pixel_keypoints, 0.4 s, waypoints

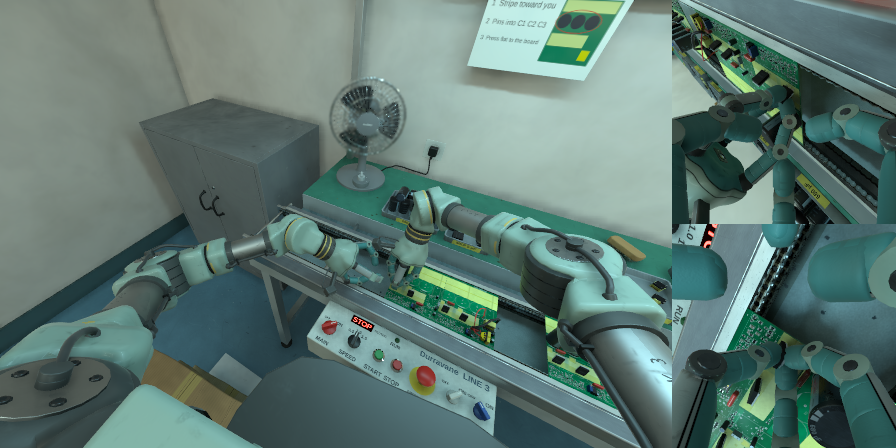R 164 161 691, -21 85 49, 46 -35 81, 0, tips 0 -10 145, 5 5 144, -4 5 144. L 102 130 666, 80 46 39, -60 64 48, 36, tips 0 26 133, 23 -13 133, -23 -13 133. Base. Head 22 42. Camera 672, 3 -73 -68

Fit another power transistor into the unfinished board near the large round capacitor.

R573536503557592498560583507t500497500i501501500m499501500 L502544502530582505546561500t500500500i501499500m500500500 B500500500 E500500
